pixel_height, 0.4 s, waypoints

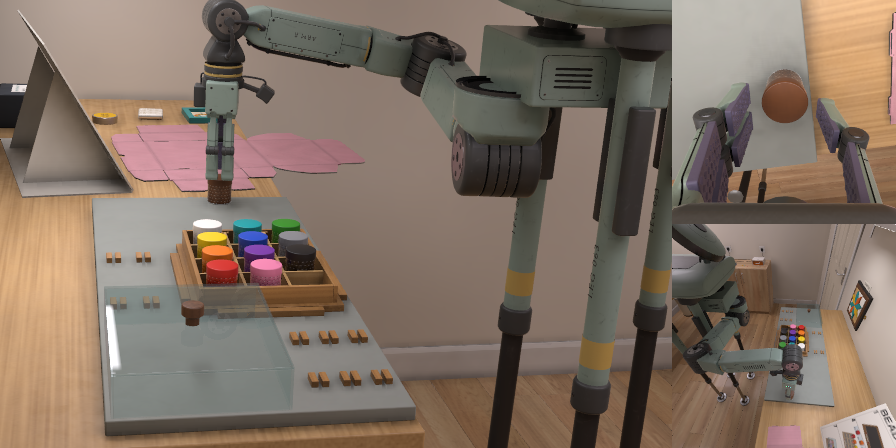R -166 492 1834, 0 100 0, -5 0 100, 56. Base. Camera 576, 2 30 95, 100 -6 0

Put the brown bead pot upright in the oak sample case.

R219174065500498500500 B500500500
